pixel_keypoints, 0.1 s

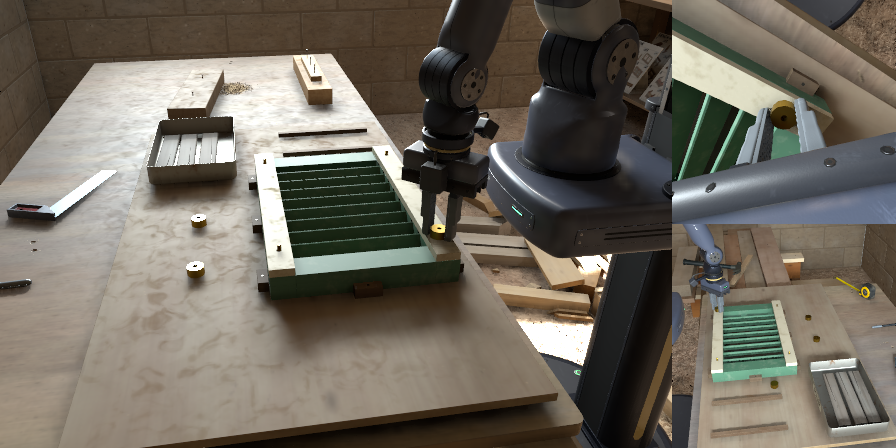R 152 7 872, 0 87 49, 82 27 -50, 25. Base. Camera 520, 0 -88 -48

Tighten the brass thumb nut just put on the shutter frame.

R608392499596502493607508506 B500500500
